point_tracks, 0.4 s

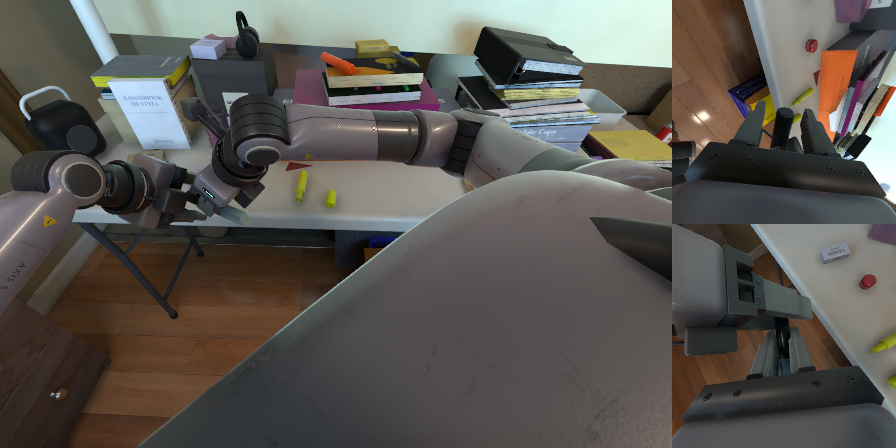R -203 -37 492, -57 32 76, 43 -67 61, 19. L -235 -44 521, 29 2 96, 35 -93 -9, 50. Camera 488, 0 -68 -73
0: (234.7, 166.8, 0.401)
1: (203.7, 208.2, 0.480)
2: (219.9, 193.5, 0.503)
10: (137.0, 189.2, 0.407)
11: (206.8, 178.7, 0.518)
12: (194.5, 216.5, 0.525)

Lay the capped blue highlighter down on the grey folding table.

0: (243.0, 163.2, 0.406)
1: (215.9, 200.2, 0.492)
2: (224.1, 193.0, 0.504)
10: (110.6, 185.7, 0.373)
11: (191.3, 175.3, 0.485)
12: (178.4, 215.7, 0.491)
